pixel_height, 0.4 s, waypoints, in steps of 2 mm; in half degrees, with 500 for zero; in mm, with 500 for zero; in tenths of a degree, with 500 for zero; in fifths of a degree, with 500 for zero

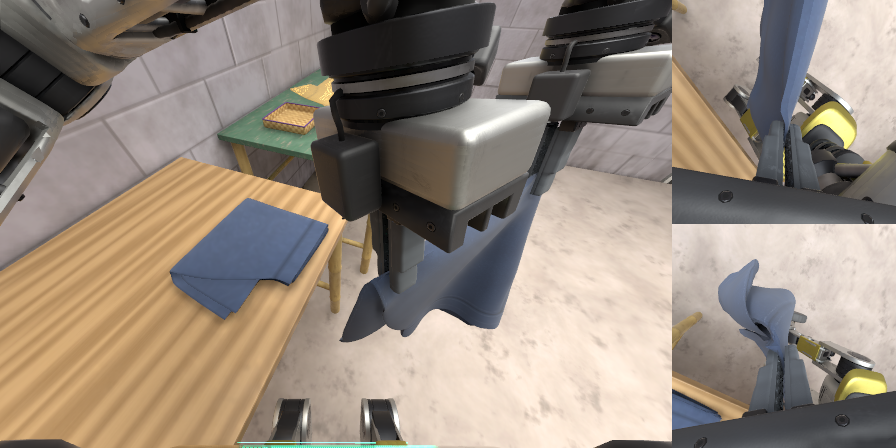R 235 163 214, 15 97 -21, 50 -26 -83, 4. L 49 161 94, 15 97 -21, 49 -26 -83, 4. Base. Head 0 48. Camera 1278, 0 74 67, 100 0 0

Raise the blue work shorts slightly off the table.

R534180558500500500496 L395269559500500500501
